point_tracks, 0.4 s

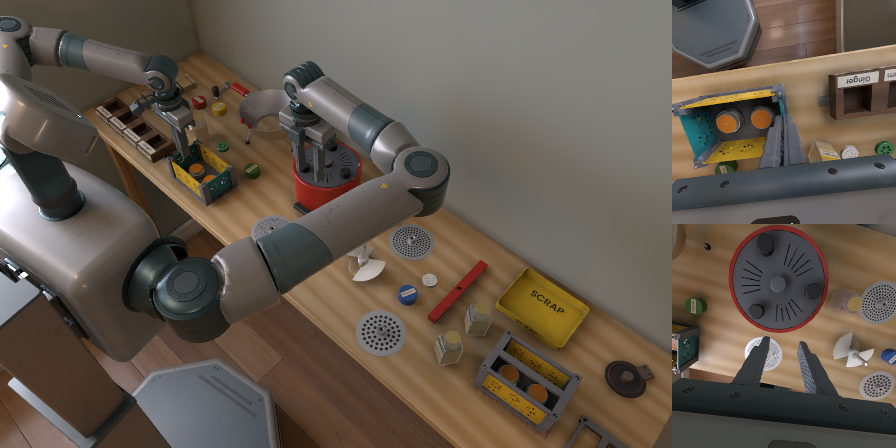R -63 -130 1306, 0 62 78, 78 48 -39, 46. L -428 -205 1509, 0 63 78, -73 -54 43, 2. Base. Camera 1117, 0 -63 -78
0: (306.8, 132.5, 1.212)
1: (298.8, 163.7, 1.319)
2: (319.5, 175.9, 1.293)
10: (173.3, 117.2, 1.416)
11: (180.8, 148.6, 1.514)
12: (185.5, 152.4, 1.504)
base: (0.000, 0.000, 0.000)

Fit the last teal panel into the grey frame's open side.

0: (306.8, 132.5, 1.212)
1: (298.8, 163.7, 1.318)
2: (319.6, 175.9, 1.292)
10: (173.3, 117.2, 1.416)
11: (179.4, 147.4, 1.517)
12: (187.1, 153.5, 1.502)
